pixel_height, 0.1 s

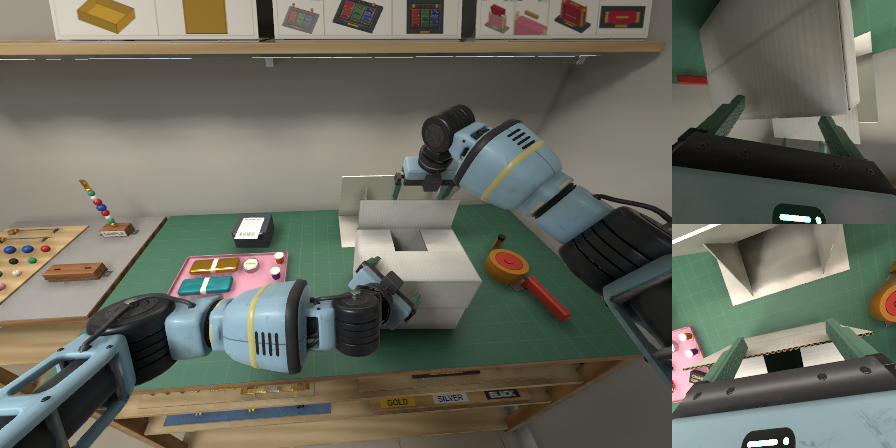R 211 345 543, 1 94 33, 100 -1 0, 110. L 129 435 351, 48 46 75, -70 -32 64, 103. Base. Camera 625, 0 62 78, 100 0 0

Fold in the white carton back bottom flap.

R418202277500500500500 L393280184497500499499 B500500500
